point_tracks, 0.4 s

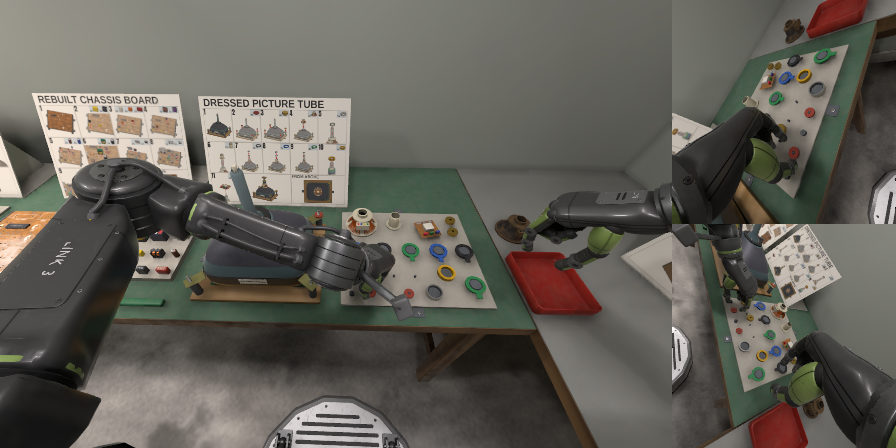R 336 47 402, 0 67 74, -69 -54 49, 19, tips 15 23 125, 15 71 126, 7 43 74, -10 41 66, -22 39 60. L 79 132 531, 0 67 74, -67 55 -50, 19, tips 15 -23 124, 15 -71 126, 7 -44 74, -10 -40 66, -22 -40 59. Base. Head 2 47. Camera 523, 0 -68 -73
0: (604.6, 196.4, 0.313)
1: (558.9, 260.1, 0.392)
2: (532.0, 245.5, 0.411)
3: (0.015, 0.023, 0.125)
4: (0.015, 0.071, 0.126)
5: (0.007, 0.043, 0.074)
6: (-0.010, 0.041, 0.066)
7: (-0.022, 0.039, 0.060)
10: (380.0, 252.2, 0.442)
11: (366.7, 291.9, 0.521)
12: (377.6, 279.4, 0.541)
13: (0.015, -0.023, 0.124)
14: (0.015, -0.071, 0.126)
15: (0.007, -0.044, 0.074)
16: (-0.010, -0.040, 0.066)
17: (-0.022, -0.040, 0.059)
base: (0.000, 0.000, 0.000)
head: (0.031, 0.821)

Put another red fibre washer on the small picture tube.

0: (604.9, 196.5, 0.312)
1: (558.9, 260.2, 0.392)
2: (532.4, 245.7, 0.411)
7: (-0.021, 0.039, 0.060)
10: (379.2, 254.8, 0.455)
11: (366.4, 293.1, 0.534)
12: (377.0, 280.9, 0.554)
14: (0.014, -0.071, 0.126)
15: (0.007, -0.043, 0.073)
17: (-0.021, -0.039, 0.058)
